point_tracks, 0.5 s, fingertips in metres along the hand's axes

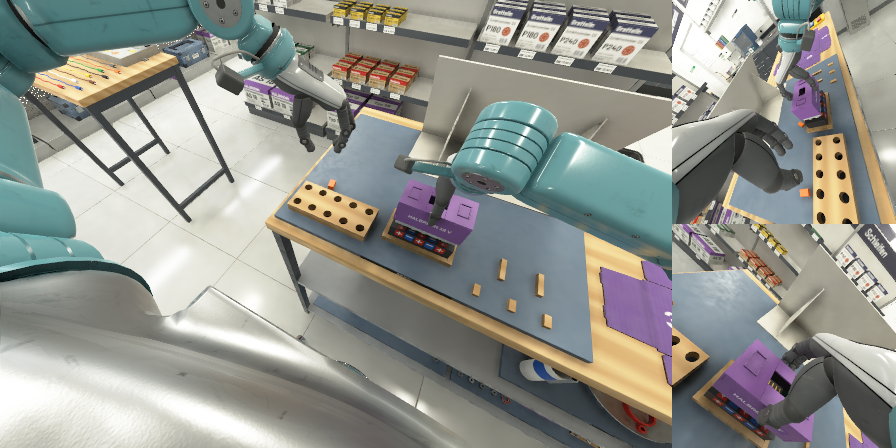R 195 -40 448, -1 58 82, 48 -72 51, 62, tips 15 4 125, 24 81 125, 7 81 125. L -22 -144 427, 0 57 82, -99 10 -7, 32, tips 15 -23 124, 24 -71 126, 7 -71 126. Base. Camera 477, 0 -57 -82
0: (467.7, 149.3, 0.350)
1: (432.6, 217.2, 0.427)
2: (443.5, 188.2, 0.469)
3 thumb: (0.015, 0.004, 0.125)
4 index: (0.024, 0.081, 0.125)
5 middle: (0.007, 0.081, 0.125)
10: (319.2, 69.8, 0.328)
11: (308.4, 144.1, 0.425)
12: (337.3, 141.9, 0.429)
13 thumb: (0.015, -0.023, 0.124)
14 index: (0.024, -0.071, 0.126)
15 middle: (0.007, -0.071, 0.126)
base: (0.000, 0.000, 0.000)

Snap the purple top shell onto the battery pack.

0: (459.1, 164.2, 0.375)
1: (428.4, 223.1, 0.456)
2: (437.3, 199.9, 0.490)
3 thumb: (0.017, 0.040, 0.120)
4 index: (0.022, 0.063, 0.122)
5 middle: (0.006, 0.064, 0.121)
10: (319.2, 69.7, 0.328)
11: (308.4, 144.1, 0.425)
12: (337.3, 141.8, 0.429)
